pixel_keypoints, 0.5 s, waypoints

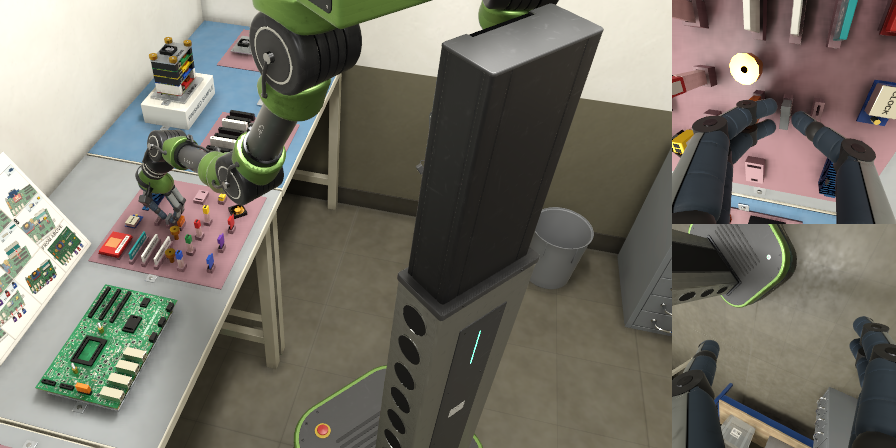R 306 -51 1784, -2 90 44, -11 -43 89, 126, tips 0 -75 146, 12 74 147, -12 74 147. L -433 -24 1604, 11 73 67, -97 -9 25, 14, tips 0 16 145, 12 -15 146, -12 -15 146. Base. Camera 2000, 2 -72 -70

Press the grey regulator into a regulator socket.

R609414500i500500500m500500500 L319432500329484500338486501t500495500i500504500m500503500 B500500500
